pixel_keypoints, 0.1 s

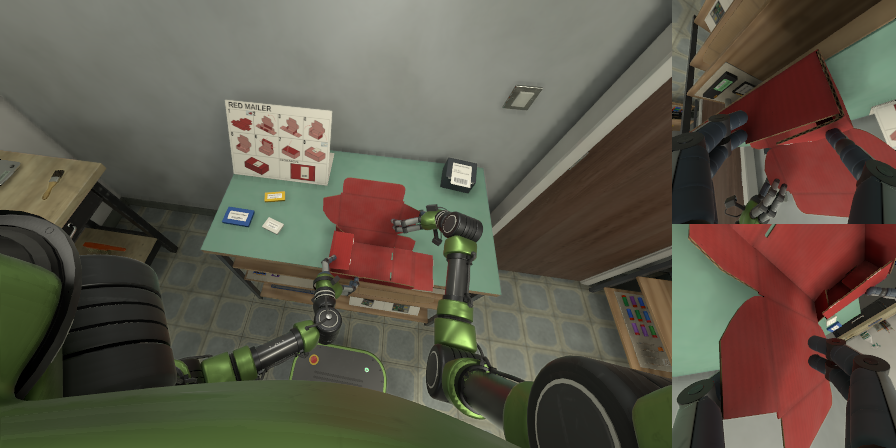R 220 -13 908, -68 1 73, -66 40 -63, 53, tips 0 -36 146, 12 34 147, -12 34 147. L 27 157 905, 43 -24 87, -65 -75 11, 86, tips 0 55 145, 12 -47 147, -12 -48 147. Base. Camera 935, 0 -49 -87

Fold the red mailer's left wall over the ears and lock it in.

R599497456569496461560510470t500500500i500500500m500500500 L491592505498554505515585505t500496501i500500500m500502500 B500500500
